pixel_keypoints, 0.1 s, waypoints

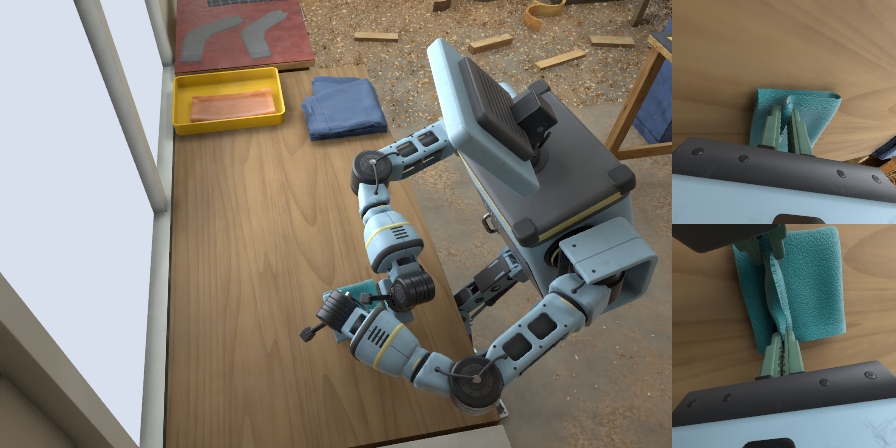R 111 220 1354, -28 37 88, -30 -91 29, 4. L 14 240 1335, 5 27 96, -30 -91 27, 11. Base. Camera 1198, 0 -66 -75

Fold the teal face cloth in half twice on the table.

R560610498545638497540620499 L503632500502631500508654497 B500500500
